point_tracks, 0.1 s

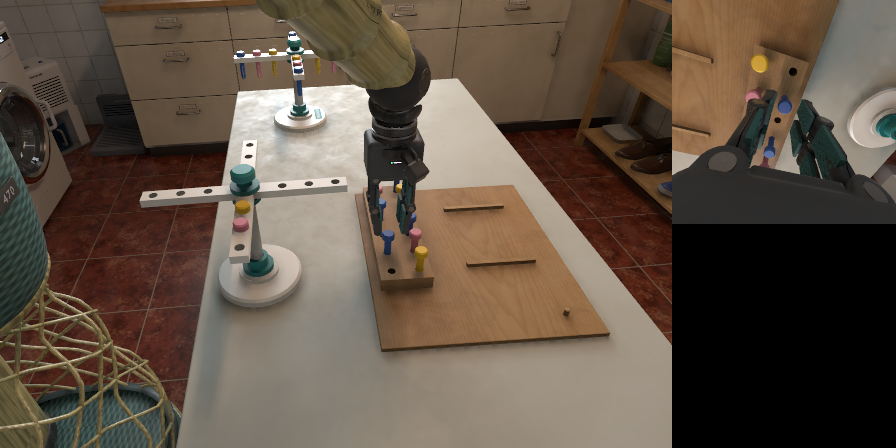R 87 -10 767, 3 79 61, -100 6 -4, 30. Base. Camera 573, -2 -79 -62
0: (392.2, 151.4, 0.694)
1: (404.1, 215.6, 0.768)
2: (373.5, 217.6, 0.766)
base: (0.000, 0.000, 0.000)

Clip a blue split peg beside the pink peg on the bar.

0: (392.0, 152.8, 0.695)
1: (403.9, 216.8, 0.769)
2: (373.3, 218.8, 0.767)
